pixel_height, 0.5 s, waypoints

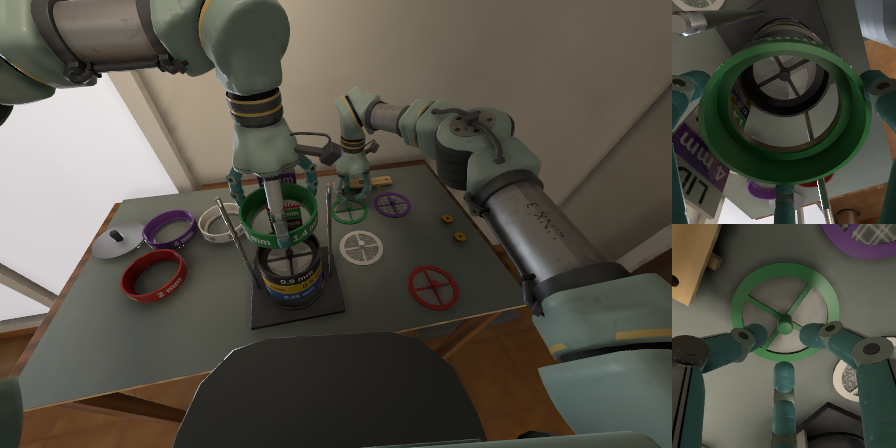R 40 462 546, 0 100 0, 24 0 -97, 30, tips 0 -23 146, 20 11 147, -20 12 146. L -93 277 294, 0 100 0, 25 0 -97, 119, tips 0 68 148, 58 -33 147, -59 -33 148. Base. Head -3 47. Camera 538, 0 73 68, 100 0 0

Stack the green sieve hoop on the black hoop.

R349194076500500500501t500499500i501500499m500501500 L284230204500500500485t500479502i470516500m530518500 B500500500 E499500
